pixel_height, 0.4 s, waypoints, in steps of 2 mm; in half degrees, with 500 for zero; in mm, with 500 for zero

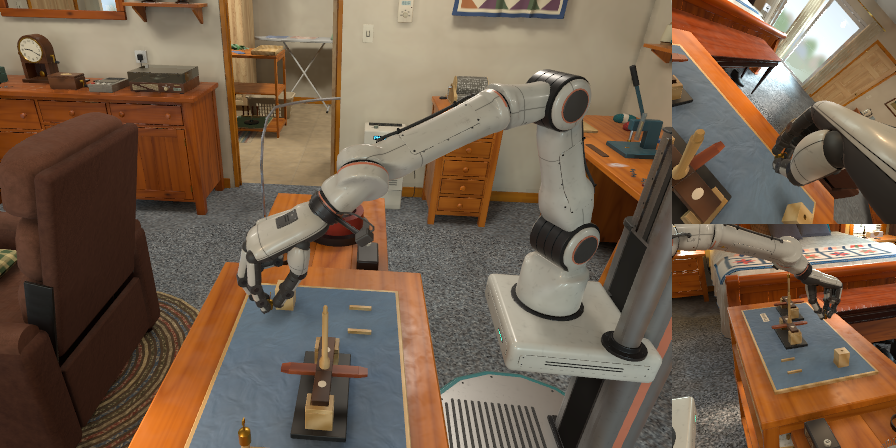R -109 524 694, -13 99 7, -97 -12 -21, 3, tips 22 54 176, 34 77 178, 9 78 178, -14 60 80, -31 59 72. Camera 1508, 1 47 89, 100 -2 0

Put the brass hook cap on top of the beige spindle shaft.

R293281527509504516497t501510498i498496499m500495498r499501499l501500500
